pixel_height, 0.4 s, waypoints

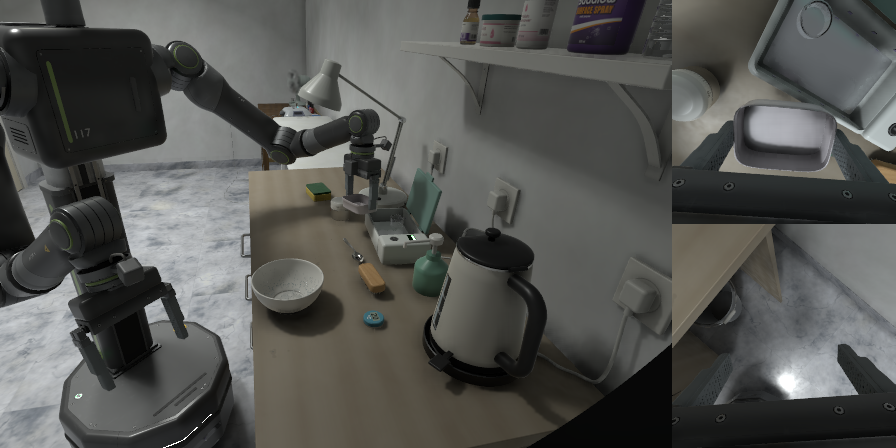R -276 441 430, 28 94 -19, -54 -1 -84, 110. L 76 421 986, 0 100 -9, 54 -8 -84, 97. Camera 528, 1 45 89, 100 -2 0

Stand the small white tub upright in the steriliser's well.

R145353087500500500500 L391212088510551498494
